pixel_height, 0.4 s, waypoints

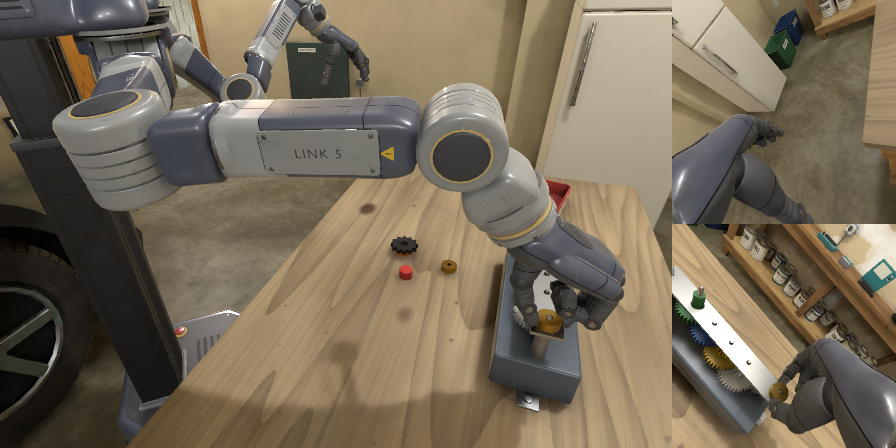R 211 318 303, 2 100 0, 99 -2 -11, 8, tips 16 31 124, 16 64 125, 7 43 70, -10 40 62, -21 39 56. L 13 242 1108, 0 100 0, -95 0 -32, 96, tips 15 12 123, 21 -106 124, 4 -106 125, -13 -107 122, -28 -104 102. Base. Camera 429, -3 53 85, 100 5 0

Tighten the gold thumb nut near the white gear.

R549315111500505500492t501519494i503482494m500500496r500500496l500501497 L344078186500500500500 B500500500
